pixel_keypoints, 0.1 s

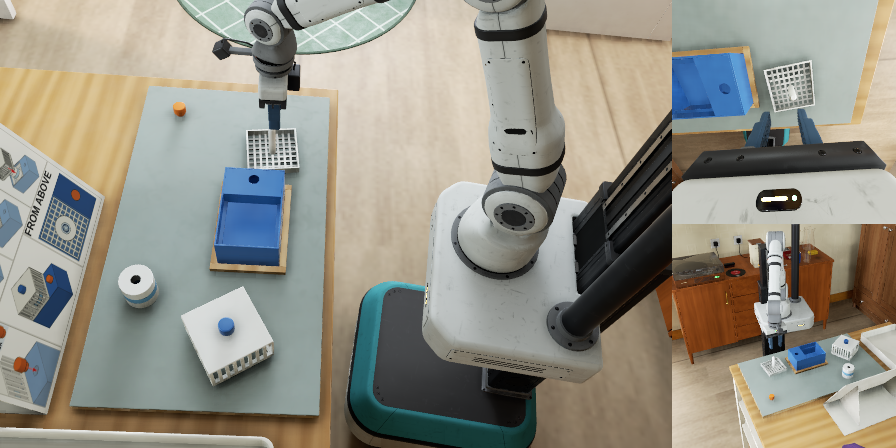R -113 -206 1123, -7 52 85, 0 -85 52, 38. Base. Camera 1816, 7 -52 -85

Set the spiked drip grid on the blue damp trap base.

R434272530435358528436323527 B500500500
